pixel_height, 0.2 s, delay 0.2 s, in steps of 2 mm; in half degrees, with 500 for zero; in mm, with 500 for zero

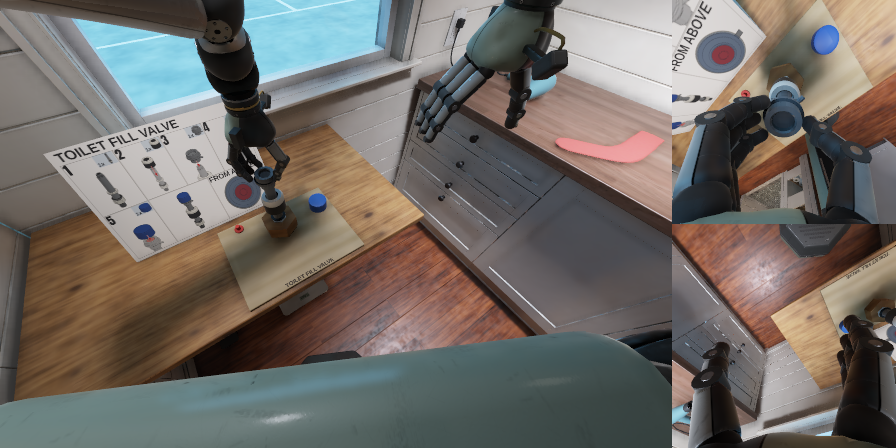R 220 226 361, 0 100 0, -99 0 -11, 126, tips 0 -75 145, 23 74 147, 0 74 147, -23 74 147. L -161 371 401, -2 100 1, 96 2 -26, 47, tips 0 30 144, 23 -24 145, 0 -35 147, -23 -26 146. Camera 1436, 0 82 57, 100 0 0

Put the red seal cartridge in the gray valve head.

R469121605 L262170534500499500504t500502501i500495502m500500499r500496501
